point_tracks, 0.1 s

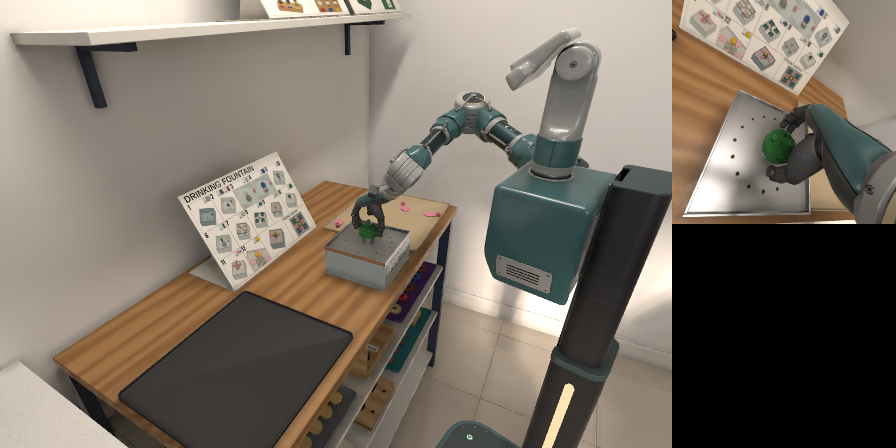R 95 12 1117, 4 88 48, -71 -31 63, 66, tips 16 7 124, 24 87 126, 6 88 126, -9 41 59, -21 39 54. Base. Camera 1565, -3 -88 -48
0: (368.1, 189.1, 1.060)
1: (379.6, 232.1, 1.090)
2: (356.8, 222.6, 1.144)
3: (0.016, 0.007, 0.124)
4: (0.024, 0.087, 0.126)
5: (0.006, 0.088, 0.126)
6: (-0.009, 0.041, 0.059)
7: (-0.021, 0.039, 0.054)
base: (0.000, 0.000, 0.000)

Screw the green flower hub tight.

0: (368.4, 189.2, 1.060)
1: (383.0, 229.3, 1.105)
2: (353.8, 225.4, 1.131)
3: (0.015, 0.006, 0.124)
4: (0.024, 0.088, 0.126)
5: (0.006, 0.089, 0.126)
6: (-0.010, 0.040, 0.061)
7: (-0.021, 0.039, 0.056)
